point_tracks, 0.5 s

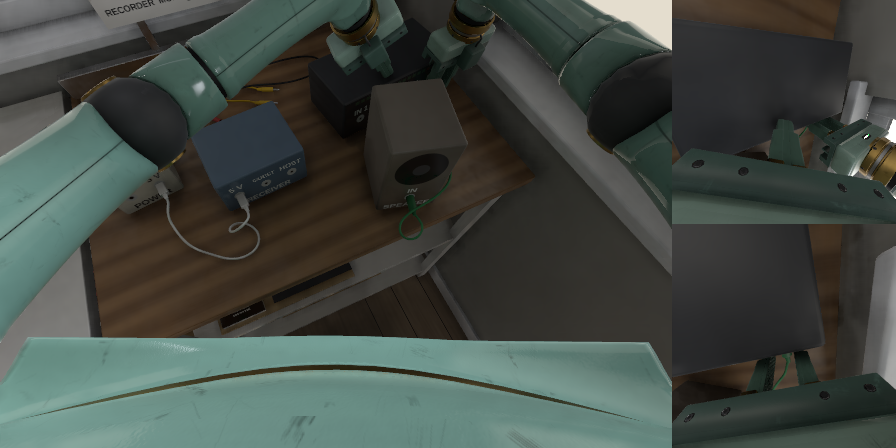R 207 -286 630, -7 33 94, 84 -49 23, 26. L 90 -284 564, 45 8 89, 82 -42 -38, 0. Base. Head 0 66. Camera 1287, 0 -41 -91
0: (463.7, 28.6, 0.517)
1: (428.0, 87.1, 0.625)
2: (445.1, 78.5, 0.635)
10: (359.0, 24.5, 0.457)
11: (389.3, 63.9, 0.560)
12: (379.6, 70.6, 0.568)
base: (0.000, 0.000, 0.000)
head: (0.008, 1.146)

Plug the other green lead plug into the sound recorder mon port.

0: (467.1, 16.8, 0.493)
1: (421.8, 82.7, 0.595)
2: (450.6, 69.6, 0.615)
10: (350.8, 13.5, 0.444)
11: (385.7, 56.2, 0.545)
12: (367.7, 66.5, 0.559)
base: (0.000, 0.000, -0.001)
